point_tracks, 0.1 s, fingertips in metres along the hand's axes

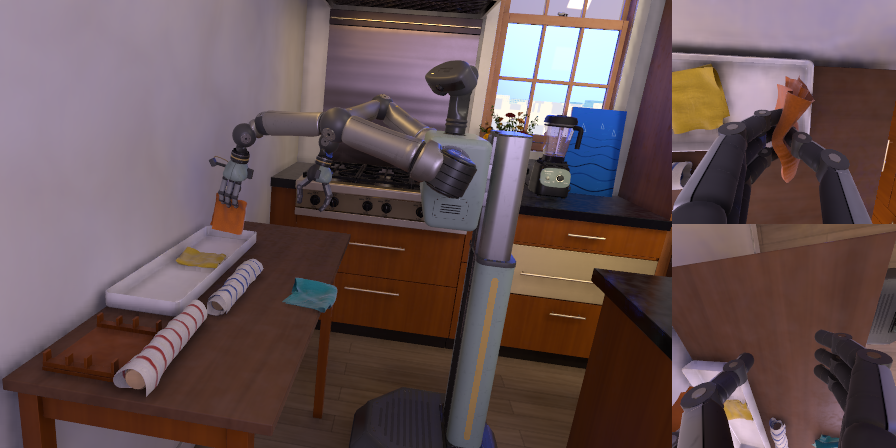R -92 -78 1796, -29 94 20, 95 31 -8, 70, tips 0 -45 145, 23 43 146, 0 43 146, -23 43 147. L -355 -76 1624, -27 88 38, 20 -33 92, 1, tips 0 7 146, 23 -5 146, 0 -11 149, -23 -3 146. Base. Camera 545, 8 -96 -27
0: (319.4, 171.3, 1.772)
1: (299.0, 198.5, 1.799)
2: (321.9, 205.8, 1.792)
3 thumb: (0.000, -0.045, 0.145)
4 index: (0.023, 0.043, 0.146)
5 middle: (0.000, 0.043, 0.146)
6 ring: (-0.023, 0.043, 0.147)
10: (236.6, 167.4, 1.578)
11: (230.9, 199.6, 1.633)
12: (228.4, 201.3, 1.614)
13 thumb: (0.000, 0.007, 0.146)
14 index: (0.023, -0.005, 0.146)
15 middle: (0.000, -0.011, 0.149)
16 ring: (-0.023, -0.003, 0.146)
base: (0.000, 0.000, 0.000)

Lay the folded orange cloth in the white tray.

0: (319.5, 171.2, 1.772)
1: (299.0, 198.5, 1.799)
2: (321.9, 205.8, 1.792)
3 thumb: (0.000, -0.044, 0.145)
10: (235.7, 171.9, 1.579)
11: (230.3, 203.6, 1.636)
12: (227.7, 205.4, 1.618)
13 thumb: (0.000, -0.003, 0.141)
14 index: (0.023, -0.003, 0.144)
15 middle: (0.000, -0.001, 0.145)
16 ring: (-0.023, -0.001, 0.145)
